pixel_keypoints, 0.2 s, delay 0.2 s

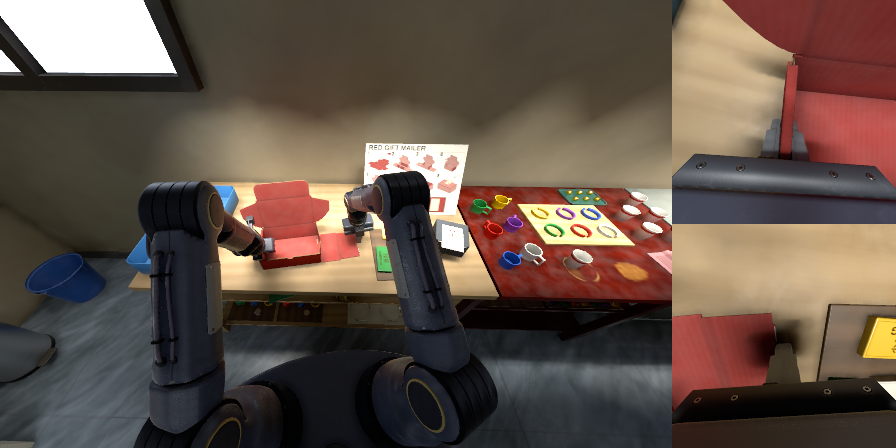R 91 64 914, 10 64 76, 98 -18 2, 0. L -278 102 870, -7 23 97, 99 -12 11, 9. Base. Head -9 49. Camera 742, 0 -66 -75

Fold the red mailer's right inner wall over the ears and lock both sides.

R519489485518519486523518487 L420536510430540509426541510 B500500500
